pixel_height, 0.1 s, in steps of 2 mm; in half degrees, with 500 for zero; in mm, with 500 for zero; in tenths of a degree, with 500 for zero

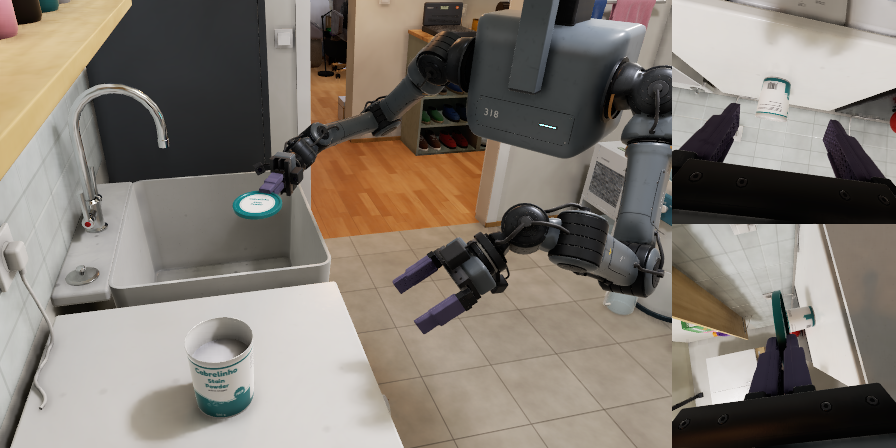R -149 534 1102, -32 8 -94, 3 100 8, 8. L 133 517 675, -81 56 -19, 22 0 -97, 94. Base. Camera 1525, 1 49 87, 100 -2 0

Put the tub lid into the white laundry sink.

R266192496500500500492 L412302504500500500500 B478458541
